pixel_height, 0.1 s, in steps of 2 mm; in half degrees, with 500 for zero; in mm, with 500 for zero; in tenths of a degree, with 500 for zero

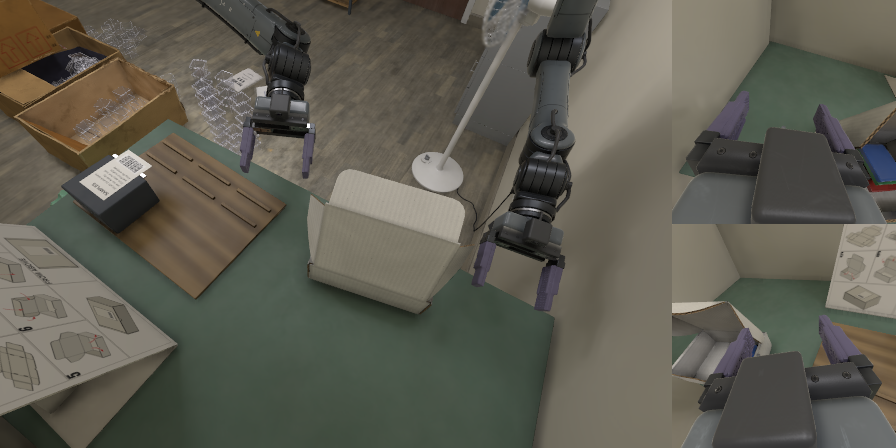R -72 418 365, -5 27 -96, -100 -1 5, 94. L 322 466 169, -35 30 -89, -93 0 37, 94. Base. Camera 1457, 7 85 52, 100 -8 0

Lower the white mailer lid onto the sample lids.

R264181508502521499500 L511293497499501501500
